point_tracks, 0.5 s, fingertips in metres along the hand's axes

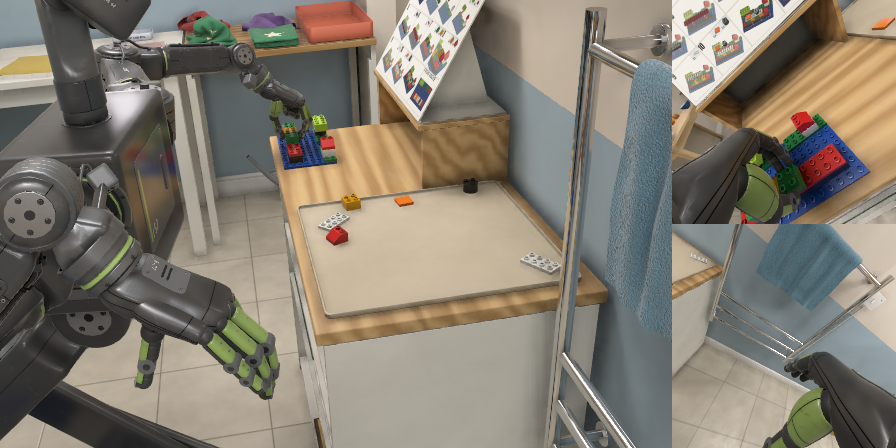R -124 142 682, 6 88 47, 100 -6 -3, 96, tips 15 -12 123, 21 106 124, 4 106 125, -13 107 122, -28 104 102. L -109 -223 1773, 7 87 49, -99 13 -9, 30, tips 15 -23 124, 24 -69 125, 6 -68 125, -10 -43 56, -22 -42 51. Base. Camera 679, -6 -88 -47
0: (183.5, 264.5, 0.626)
1: (143.5, 376.1, 0.683)
2: (265.0, 369.5, 0.680)
3 thumb: (0.015, -0.012, 0.123)
4 index: (0.021, 0.106, 0.124)
5 middle: (0.004, 0.106, 0.125)
6 ring: (-0.013, 0.107, 0.122)
7 little: (-0.028, 0.104, 0.102)
10: (285.8, 85.4, 1.715)
11: (280.8, 133.6, 1.771)
12: (301.0, 131.1, 1.775)
13 thumb: (0.015, -0.023, 0.124)
14 index: (0.024, -0.069, 0.125)
15 middle: (0.006, -0.068, 0.125)
16 ring: (-0.010, -0.043, 0.056)
17 little: (-0.022, -0.042, 0.051)
base: (0.000, 0.000, 0.000)

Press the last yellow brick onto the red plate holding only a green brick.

0: (183.3, 264.7, 0.626)
1: (143.2, 376.3, 0.683)
2: (264.8, 369.7, 0.680)
10: (294.0, 75.4, 1.643)
11: (284.8, 126.6, 1.696)
12: (312.9, 123.1, 1.704)
13 thumb: (0.015, -0.016, 0.124)
14 index: (0.024, -0.077, 0.125)
15 middle: (0.006, -0.078, 0.125)
16 ring: (-0.010, -0.041, 0.063)
17 little: (-0.021, -0.039, 0.058)
